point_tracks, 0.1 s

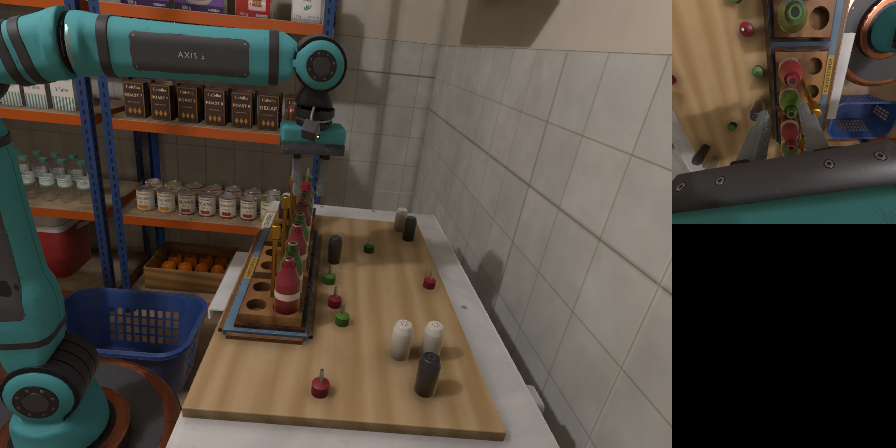R -52 -66 797, -11 89 45, -97 0 -23, 33. Camera 472, 9 -91 -39
0: (312.5, 124.1, 0.743)
1: (321.0, 188.0, 0.803)
2: (292.9, 187.3, 0.791)

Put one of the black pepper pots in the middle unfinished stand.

0: (330.1, 140.7, 0.779)
1: (340.2, 197.1, 0.853)
2: (305.6, 196.2, 0.839)
